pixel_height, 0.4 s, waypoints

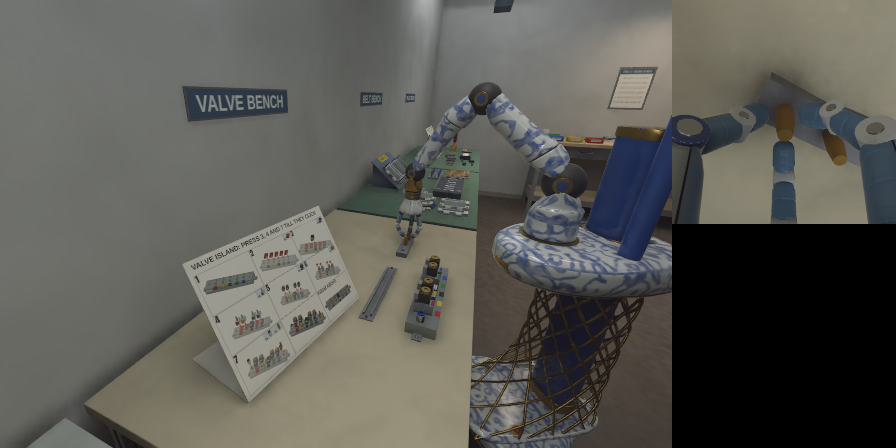R 299 517 1161, 0 100 0, -40 0 -92, 27, tips 0 -22 147, 19 11 146, -19 11 147. Base. Camera 565, 0 38 92, 100 -1 0

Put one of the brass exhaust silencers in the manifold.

R408232048500500500487t500506500i496498500m504498500 B500500500
